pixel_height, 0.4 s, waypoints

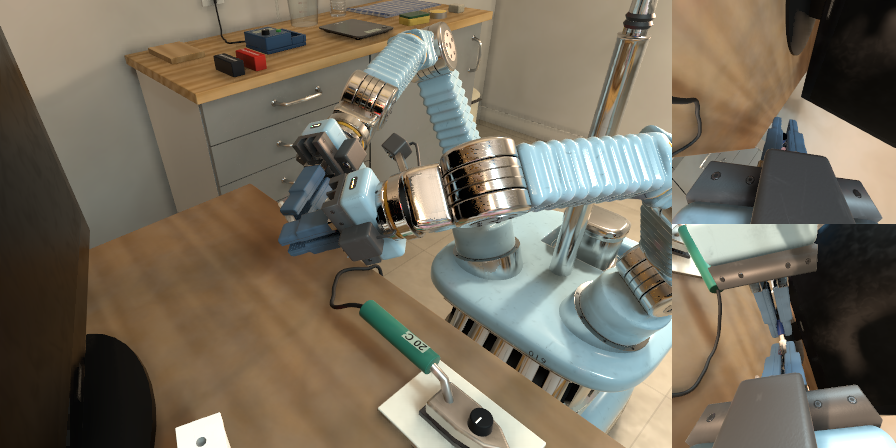R -63 320 481, -45 31 -84, -48 -88 -7, 8. L -62 324 430, -86 45 26, -48 -88 -7, 9. Camera 459, -2 58 81, 100 4 0

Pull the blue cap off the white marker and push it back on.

R296210139500500499492 L292233133500500500491
